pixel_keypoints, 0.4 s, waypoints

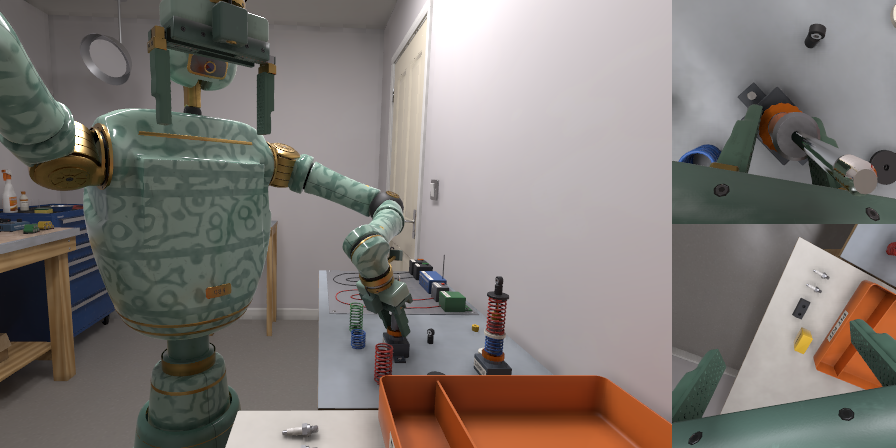R -138 -123 436, -3 99 13, 76 -7 65, 110. L 132 224 813, 35 85 39, 61 11 -78, 39. Base. Camera 1242, 3 -99 -13

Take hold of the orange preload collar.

R382181499324333499430352499 L535578560558659497560644502 B500500500
